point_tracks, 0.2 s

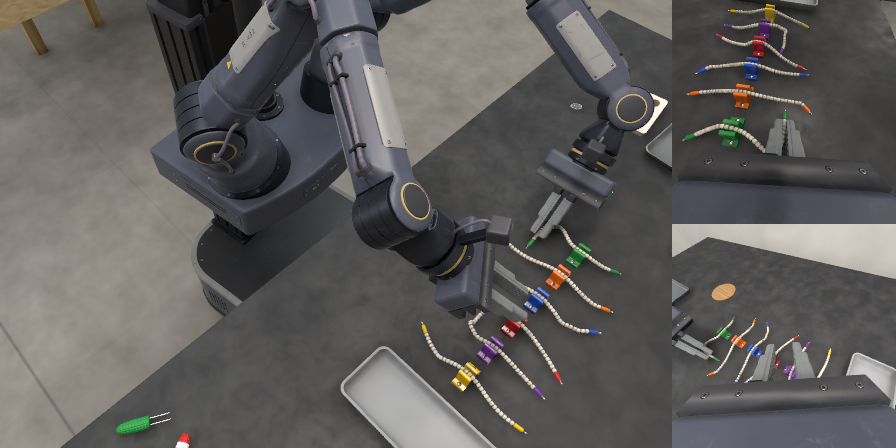R 229 99 715, 75 50 43, -22 81 -55, 24. L 341 8 929, -47 83 29, -74 -55 39, 5. Camera 793, -1 -57 -82
0: (452.2, 256.2, 0.664)
1: (515.5, 285.4, 0.727)
2: (513.9, 316.2, 0.703)
10: (583.8, 165.1, 0.895)
11: (534.0, 223.6, 0.934)
12: (547.1, 231.8, 0.925)

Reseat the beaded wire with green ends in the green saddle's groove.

0: (452.0, 256.3, 0.664)
1: (515.4, 285.5, 0.727)
2: (513.8, 316.3, 0.703)
10: (585.5, 165.8, 0.894)
11: (534.5, 223.2, 0.935)
12: (544.7, 230.2, 0.926)
